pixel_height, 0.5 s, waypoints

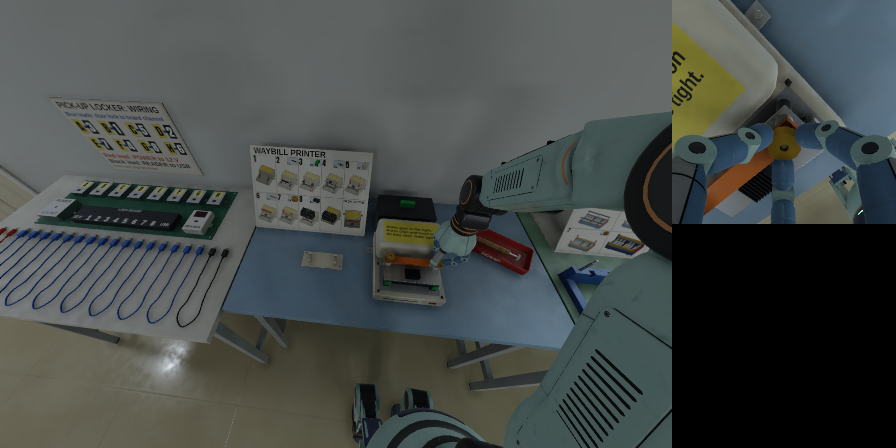R 297 561 323, 0 100 0, 16 0 -99, 21, tips 0 -18 147, 16 9 146, -17 9 147. Base. Camera 692, 0 78 63, 100 0 0

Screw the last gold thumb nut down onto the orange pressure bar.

R440257140499375500505t500497500i502501500m499502500 B500500500
